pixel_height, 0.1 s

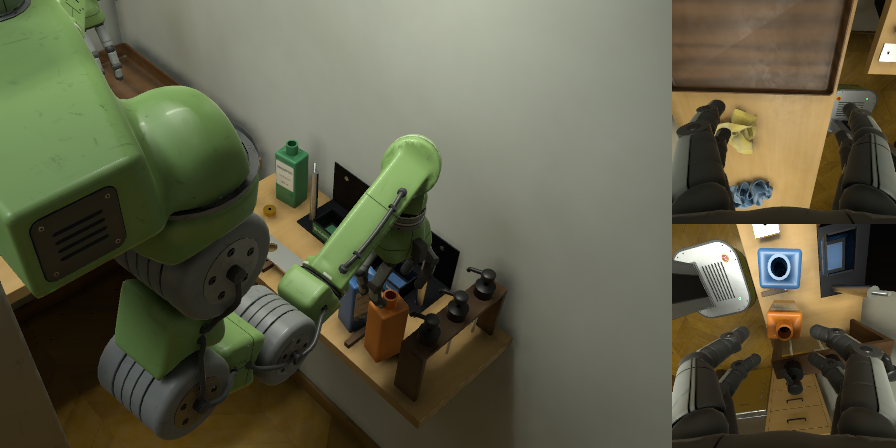R 137 902 771, 1 100 0, 84 0 55, 67, tips 18 -46 147, 18 37 146, -18 37 146, -18 -37 146. L -452 827 1266, 0 100 0, 69 0 -73, 126, tips 18 74 147, 18 -74 147, -18 -74 147, -18 74 147. Base. Camera 1089, 3 71 71, 100 -5 0

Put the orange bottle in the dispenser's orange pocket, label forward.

R390283182501505501503t500503500i500506501m500506501r500494500 L089060262 B500500500
